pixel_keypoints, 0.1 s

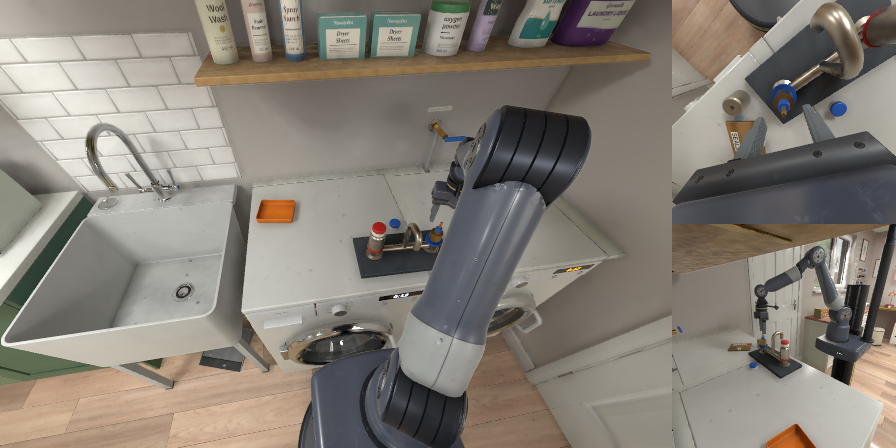R 325 -16 760, 0 67 75, -98 -15 14, 54. Camera 722, 0 -67 -75

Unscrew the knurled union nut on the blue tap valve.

R617455525615501522591496522
